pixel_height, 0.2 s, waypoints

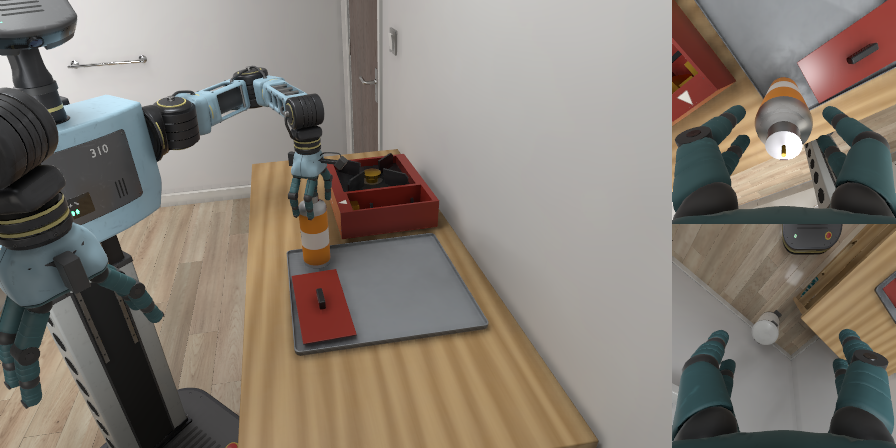R -275 334 342, 0 100 0, 60 0 80, 112, tips 19 -66 131, 19 66 131, -19 66 131, -19 -66 131. L -83 511 948, -1 100 0, -39 0 -92, 80, tips 18 48 131, 19 -48 131, -19 -48 131, -19 48 131. Camera 685, -3 52 86, 100 5 0

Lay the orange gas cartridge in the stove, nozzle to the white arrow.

R087341351500500500500 L312210152500500500501t500500500i500500500m500500500r500501500
